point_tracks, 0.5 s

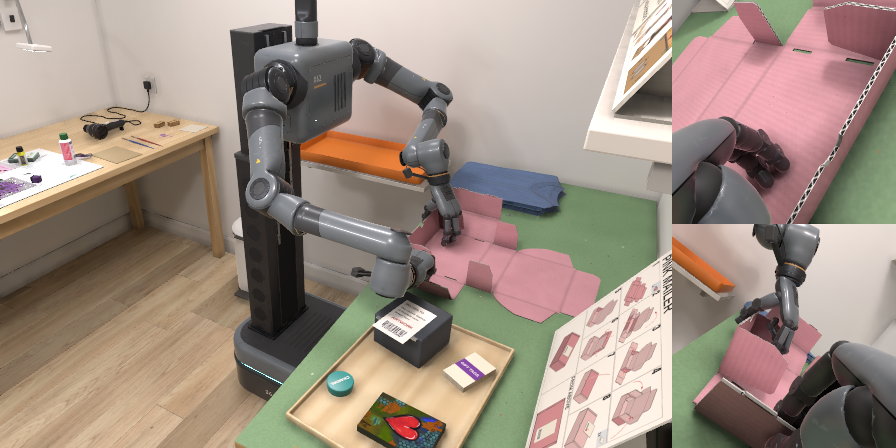R 193 134 1200, 25 58 78, 50 -77 41, 0, tips 17 39 123, 24 53 124, 6 53 124, -13 41 64. L 286 18 1438, -14 76 64, -54 -60 59, 77, tips 17 0 124, 28 -95 124, 6 -91 124, -13 -41 65. Base. Camera 741, 1 -87 -49
0: (408.9, 252.5, 1.106)
1: (413.8, 282.7, 1.195)
2: (417.4, 275.9, 1.204)
3: (0.017, 0.039, 0.123)
4: (0.024, 0.053, 0.124)
5: (0.006, 0.053, 0.124)
6: (-0.013, 0.041, 0.064)
10: (446.8, 196.1, 1.361)
11: (424.1, 219.1, 1.466)
12: (446.2, 239.7, 1.409)
13: (0.017, 0.000, 0.124)
14: (0.028, -0.095, 0.124)
15: (0.006, -0.091, 0.124)
16: (-0.013, -0.041, 0.065)
base: (0.000, 0.000, 0.000)

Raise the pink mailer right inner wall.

0: (422.5, 221.4, 1.124)
1: (421.2, 261.7, 1.197)
2: (424.9, 256.3, 1.208)
3: (0.022, 0.069, 0.107)
4: (0.023, 0.035, 0.116)
5: (0.006, 0.038, 0.116)
6: (-0.013, 0.041, 0.060)
10: (446.7, 199.2, 1.365)
11: (423.6, 220.6, 1.472)
12: (445.1, 241.9, 1.417)
14: (0.028, -0.095, 0.125)
